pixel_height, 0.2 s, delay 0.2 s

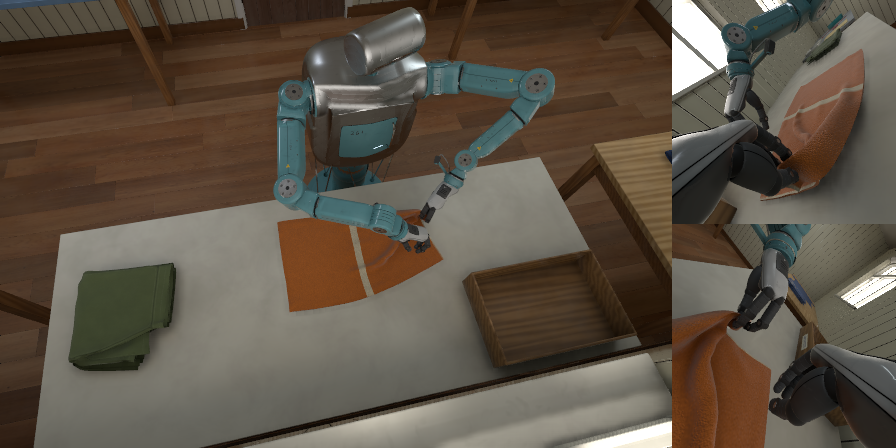R 277 1111 474, 11 98 -17, 99 -9 10, 8, tips 15 36 124, 21 59 125, 4 60 125. L 342 1139 606, -14 97 -20, 57 24 79, 0, tips 18 -41 124, 25 -57 126, 3 -53 124. Base. Camera 1208, 2 89 45, 100 -3 0

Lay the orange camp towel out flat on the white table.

R431252063496494507503t499498501i500501501m500500501 L426215069500500500500t501473486i494521490m501508496 B500500500
